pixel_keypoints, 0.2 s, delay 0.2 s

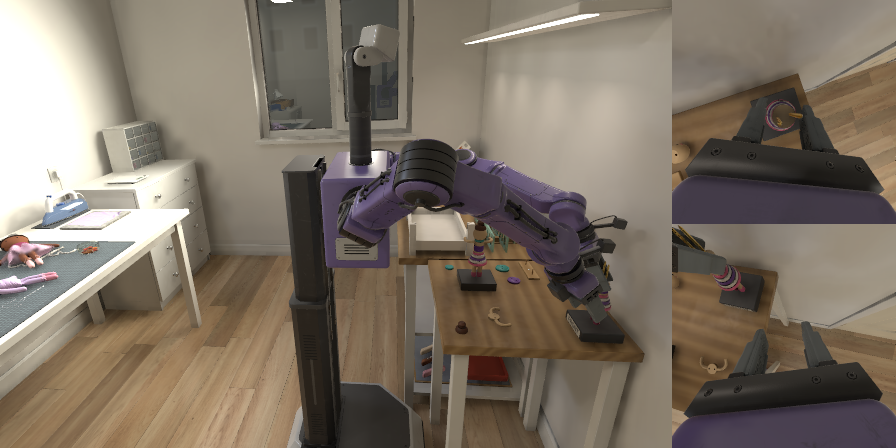R 548 182 874, 60 68 42, 24 35 -91, 48. L 685 148 1025, 46 89 2, -59 33 -74, 47. Base. Camera 1482, -5 -93 -37

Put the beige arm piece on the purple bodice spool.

R717577537714611549743631561 L720488546741553548740537555 B500500500
